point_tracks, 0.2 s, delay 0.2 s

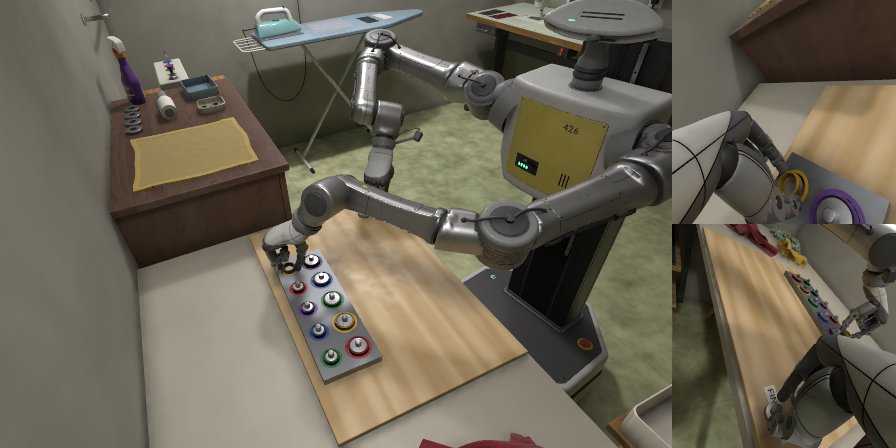R 129 -63 1147, 7 78 62, -38 60 -70, 8, tips 16 33 134, 17 67 136, 7 47 80, -11 43 71. L -113 96 963, 7 78 62, 99 3 -15, 15, tips 15 -29 134, 17 -71 135, 7 -49 68, -11 -47 60. Base. Camera 713, -7 -78 -62
0: (381.0, 163.7, 1.073)
1: (382.4, 198.0, 1.157)
2: (379.4, 203.5, 1.138)
3: (0.016, 0.033, 0.134)
4: (0.017, 0.067, 0.136)
5: (0.007, 0.047, 0.080)
6: (-0.011, 0.043, 0.071)
10: (279.5, 224.3, 0.889)
11: (294.4, 264.1, 0.961)
12: (280.2, 263.5, 0.966)
13: (0.015, -0.029, 0.134)
14: (0.017, -0.071, 0.135)
15: (0.007, -0.049, 0.068)
16: (-0.011, -0.047, 0.060)
base: (0.000, 0.000, 0.000)

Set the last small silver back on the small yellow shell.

0: (381.2, 164.1, 1.074)
1: (382.1, 199.1, 1.156)
2: (380.0, 203.1, 1.142)
3: (0.016, 0.038, 0.134)
4: (0.017, 0.059, 0.136)
10: (279.3, 224.4, 0.889)
11: (294.8, 264.3, 0.961)
12: (279.3, 263.5, 0.966)
13: (0.014, -0.026, 0.134)
14: (0.017, -0.074, 0.135)
15: (0.007, -0.048, 0.068)
